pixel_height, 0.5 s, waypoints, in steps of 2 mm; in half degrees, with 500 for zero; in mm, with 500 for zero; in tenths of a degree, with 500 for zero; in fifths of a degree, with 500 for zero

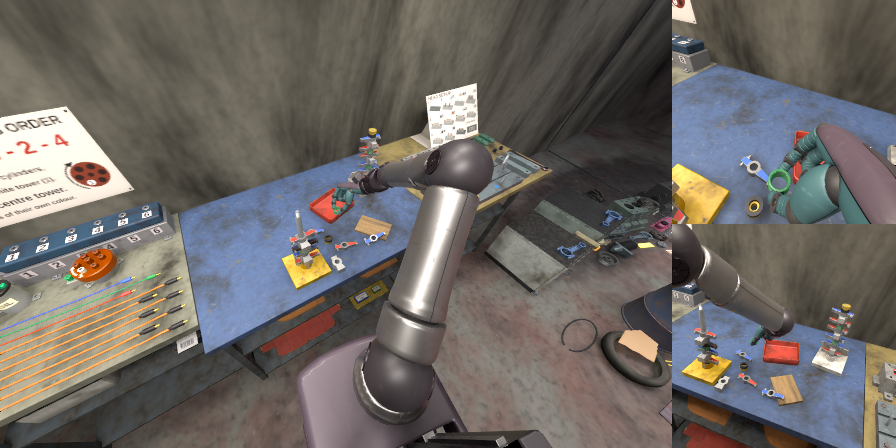R 4 621 627, -41 86 -29, -58 0 82, 12, tips 14 28 124, 15 64 125, 7 45 62, -10 43 56, -22 41 51. Base. Head -19 48. Camera 1638, 0 75 66, 100 0 0

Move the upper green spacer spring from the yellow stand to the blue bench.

R337228445500510499488t503518494i503482494m500500500r500500500l501500500 E500500
